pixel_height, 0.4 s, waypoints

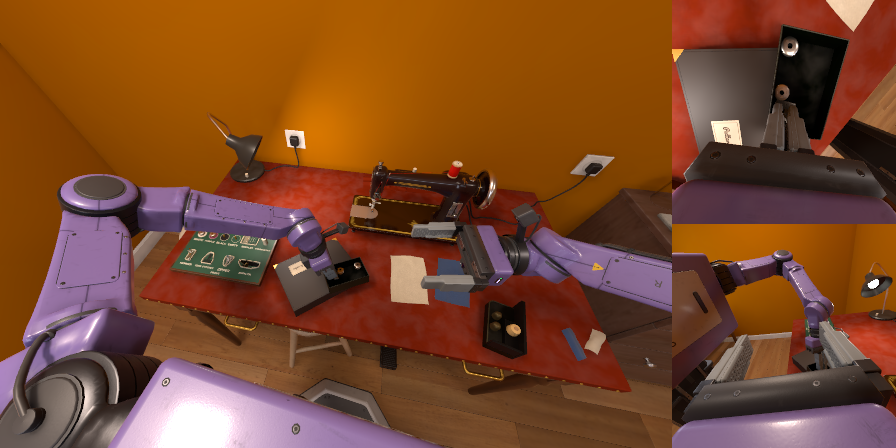R 155 362 226, -100 7 4, 4 -1 100, 94. L -15 631 332, 31 95 -5, 29 -15 -95, 8. Base. Camera 694, 0 78 63, 100 0 0

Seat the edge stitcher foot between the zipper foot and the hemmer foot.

R423254332 L329267086500500500492 B500500500
